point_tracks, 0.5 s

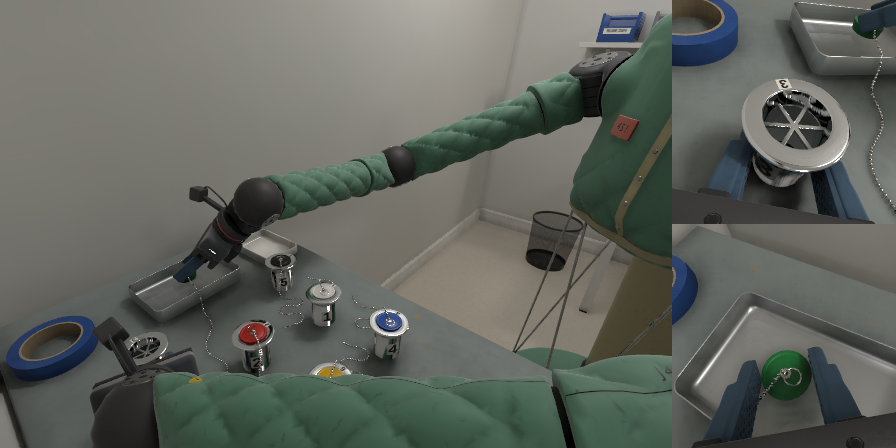R -293 86 689, -75 60 29, -2 -46 89, 39. L -270 210 516, -45 12 89, 85 -24 46, 41. Camera 442, 0 -89 -46
0: (225.3, 230.5, 0.654)
1: (179.3, 275.8, 0.663)
2: (190.1, 258.7, 0.715)
10: (148.7, 391.6, 0.409)
11: (172.7, 357.9, 0.530)
12: (127.0, 375.7, 0.502)

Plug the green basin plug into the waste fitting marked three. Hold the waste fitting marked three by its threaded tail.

0: (224.7, 209.4, 0.594)
1: (176.8, 259.6, 0.602)
2: (178.4, 253.5, 0.620)
10: (148.7, 391.8, 0.410)
11: (169.1, 359.5, 0.528)
12: (130.8, 374.3, 0.504)
